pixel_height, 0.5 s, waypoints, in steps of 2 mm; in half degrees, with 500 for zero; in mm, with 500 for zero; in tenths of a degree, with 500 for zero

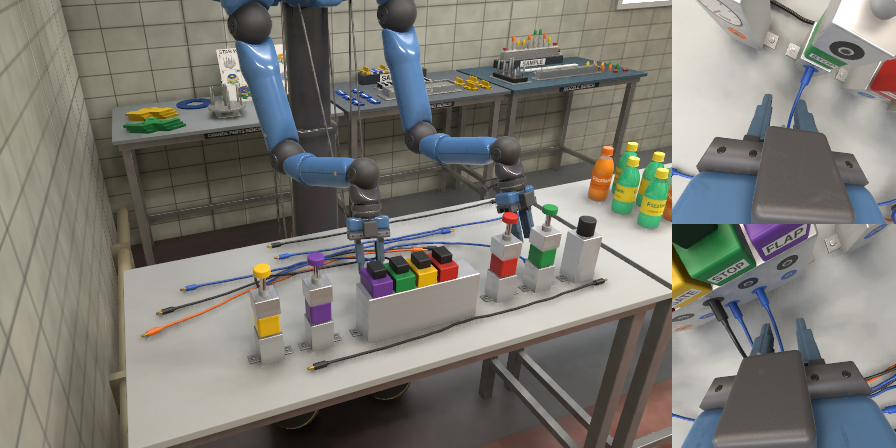R 66 679 1058, 6 91 -40, -99 2 -11, 34. L 467 681 1203, 22 91 -34, -84 0 -55, 34. Base. Camera 1629, -1 47 88, 100 2 0

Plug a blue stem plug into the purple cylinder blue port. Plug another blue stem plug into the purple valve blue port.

R329249476499566497500 L520213475499438500500 B500500500
